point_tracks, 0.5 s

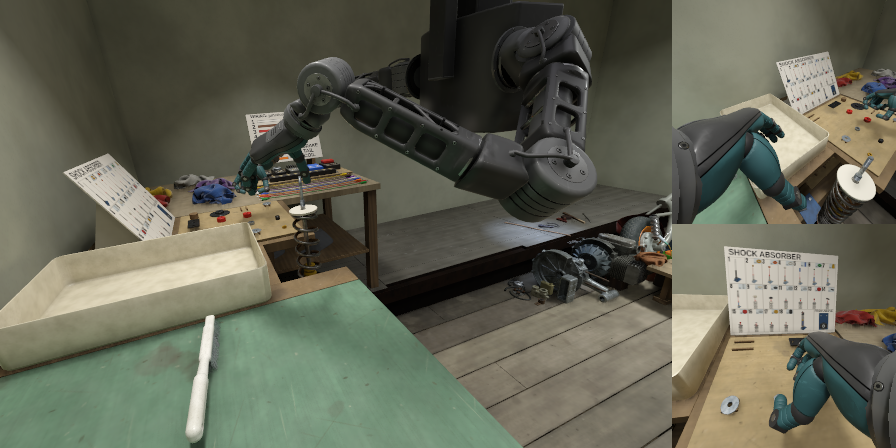R -276 -94 1047, 6 99 -14, -100 7 5, 26, tips 16 18 107, 17 74 107, 7 44 74, -10 41 65. L -112 -88 637, 3 64 77, 100 -7 1, 91, tips 15 6 124, 21 -99 125, 4 -100 125, -13 -99 121. Base. Camera 1182, -7 -94 -35
0: (250.1, 159.2, 1.064)
1: (257.7, 193.8, 1.046)
2: (244.0, 194.7, 1.048)
3: (0.016, 0.018, 0.107)
4: (0.017, 0.074, 0.107)
5: (0.007, 0.044, 0.074)
6: (-0.010, 0.041, 0.065)
10: (267.0, 126.5, 0.545)
11: (306.5, 177.1, 0.638)
12: (251.1, 180.8, 0.636)
13: (0.015, 0.006, 0.124)
14: (0.021, -0.099, 0.125)
15: (0.004, -0.100, 0.125)
16: (-0.013, -0.099, 0.121)
base: (0.000, 0.000, 0.000)

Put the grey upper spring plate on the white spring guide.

0: (231.9, 165.0, 1.163)
1: (238.3, 197.5, 1.155)
2: (226.5, 198.0, 1.161)
3: (0.016, 0.018, 0.106)
4: (0.017, 0.075, 0.107)
5: (0.007, 0.044, 0.075)
6: (-0.010, 0.041, 0.067)
10: (266.9, 126.5, 0.545)
11: (306.4, 177.2, 0.638)
12: (251.0, 180.8, 0.636)
14: (0.021, -0.100, 0.125)
16: (-0.013, -0.099, 0.122)
